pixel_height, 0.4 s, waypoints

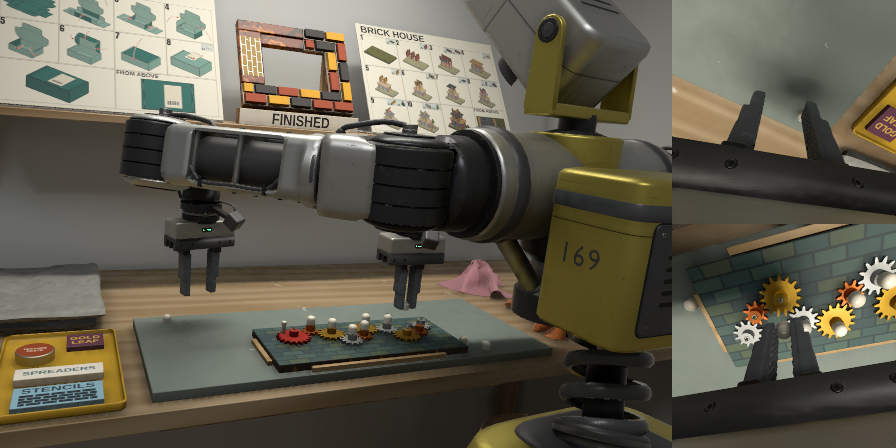R 151 311 980, 0 100 0, -91 0 -41, 14. L -216 314 975, 1 100 0, -77 0 -64, 38. Base. Camera 404, 2 18 98, 100 -9 0

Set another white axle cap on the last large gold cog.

R408313076499500500486 L168295066500490501500 B500500500
